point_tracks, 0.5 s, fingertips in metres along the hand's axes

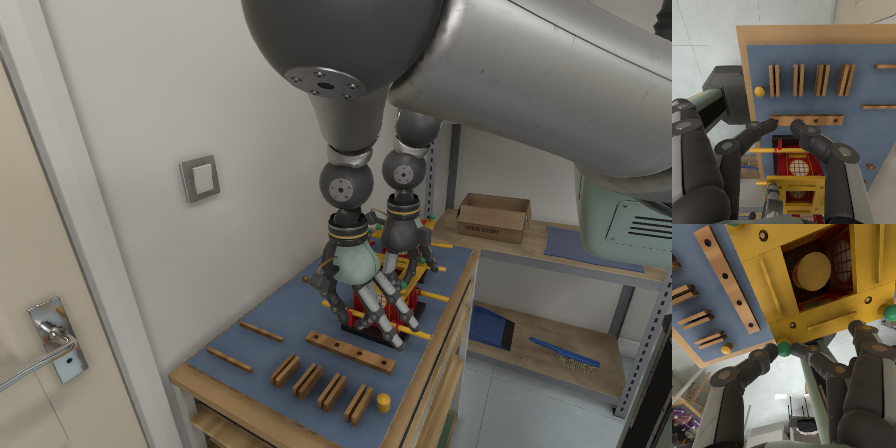R 134 116 701, 6 91 41, 71 -33 62, 12, tips 0 -15 145, 23 78 145, 0 14 146, -23 87 142. L 26 156 578, 5 92 39, -81 -19 55, 14, tips 0 17 145, 23 -99 133, 0 -15 146, -23 -103 129. Base. Camera 556, -5 -92 -39
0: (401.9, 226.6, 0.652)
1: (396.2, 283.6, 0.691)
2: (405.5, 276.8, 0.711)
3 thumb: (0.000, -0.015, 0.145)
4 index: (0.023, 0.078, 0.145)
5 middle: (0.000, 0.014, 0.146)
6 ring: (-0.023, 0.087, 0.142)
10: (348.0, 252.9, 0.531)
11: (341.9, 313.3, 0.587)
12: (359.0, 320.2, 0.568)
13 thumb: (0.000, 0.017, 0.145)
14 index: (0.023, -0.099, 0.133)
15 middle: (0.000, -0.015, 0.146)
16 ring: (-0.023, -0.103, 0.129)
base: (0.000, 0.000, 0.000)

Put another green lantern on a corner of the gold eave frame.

0: (401.6, 228.2, 0.652)
1: (397.7, 283.8, 0.695)
2: (403.6, 279.6, 0.708)
3 thumb: (0.000, -0.007, 0.141)
4 index: (0.023, 0.077, 0.145)
5 middle: (0.000, 0.002, 0.141)
6 ring: (-0.023, 0.088, 0.141)
10: (348.0, 252.8, 0.532)
11: (341.8, 313.2, 0.587)
12: (359.1, 320.1, 0.568)
13 thumb: (0.000, 0.017, 0.144)
14 index: (0.023, -0.102, 0.129)
16 ring: (-0.023, -0.102, 0.129)
